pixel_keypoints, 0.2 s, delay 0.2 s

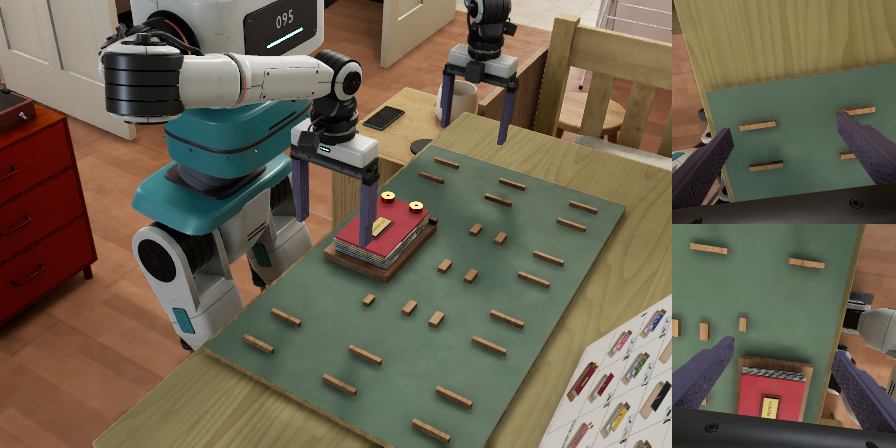R -4 1 1193, -1 81 59, -83 -33 44, 110. L 285 -197 1544, -1 81 59, 84 33 -44, 117. Base. Camera 844, 1 -81 -58

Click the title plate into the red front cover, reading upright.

R492410491526527491458486491 L643278500666371500606344500 B500500500
